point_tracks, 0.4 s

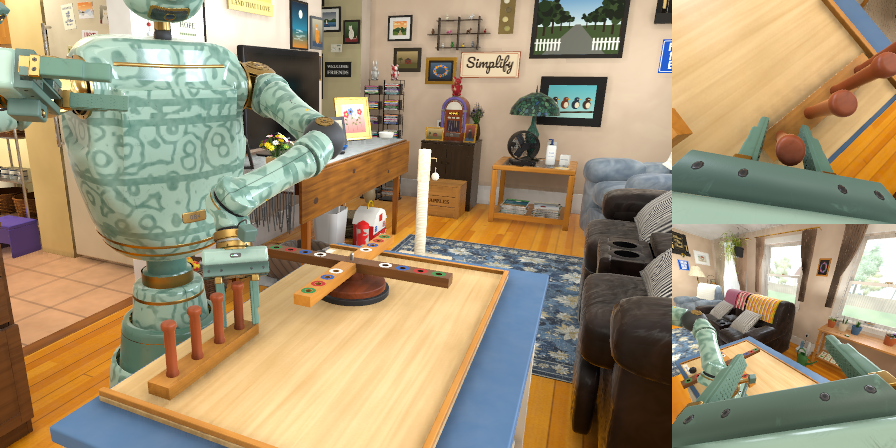R -290 -173 672, 98 2 22, 22 -8 -97, 110. L -165 162 895, 11 97 -20, -97 6 -23, 42. Base. Camera 1230, 1 -96 -27
0: (5.7, 81.0, 0.646)
1: (118.8, 103.5, 0.736)
2: (98.4, 70.2, 0.609)
10: (233.6, 248.9, 0.919)
11: (219.7, 319.7, 0.888)
12: (256.7, 316.0, 0.902)
base: (0.000, 0.000, 0.000)

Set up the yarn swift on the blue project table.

0: (5.8, 81.0, 0.646)
1: (118.9, 103.5, 0.736)
2: (98.5, 70.1, 0.609)
10: (233.9, 248.5, 0.919)
11: (232.4, 318.0, 0.892)
12: (244.2, 316.9, 0.897)
